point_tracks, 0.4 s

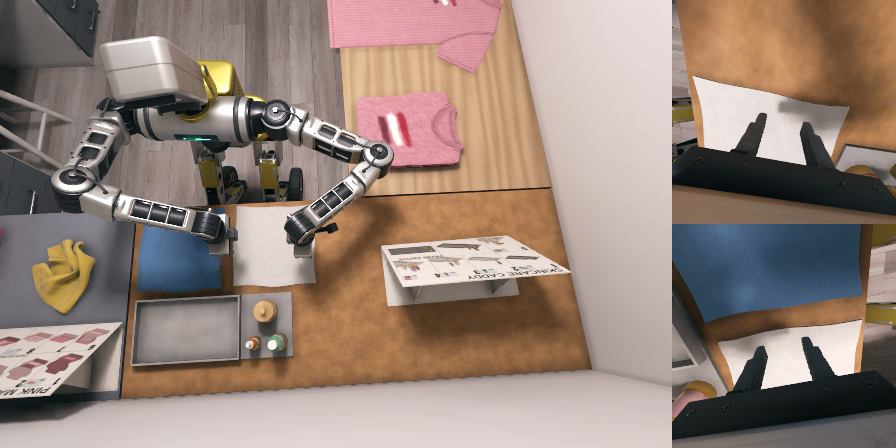R -323 56 1066, -1 25 97, -9 -96 25, 49. L -93 62 1073, -1 25 97, 0 97 -25, 48. Base. Camera 1123, 1 -25 -97
0: (216.5, 232.4, 0.950)
1: (229.0, 252.4, 1.058)
2: (228.7, 230.3, 1.075)
10: (301.6, 234.8, 0.957)
11: (304.5, 254.3, 1.064)
12: (304.9, 232.6, 1.081)
base: (0.000, 0.000, 0.000)

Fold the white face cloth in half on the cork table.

0: (225.0, 236.0, 0.996)
1: (235.8, 254.9, 1.103)
2: (236.1, 233.6, 1.121)
10: (306.4, 232.4, 1.004)
11: (309.2, 251.2, 1.111)
12: (308.6, 230.5, 1.128)
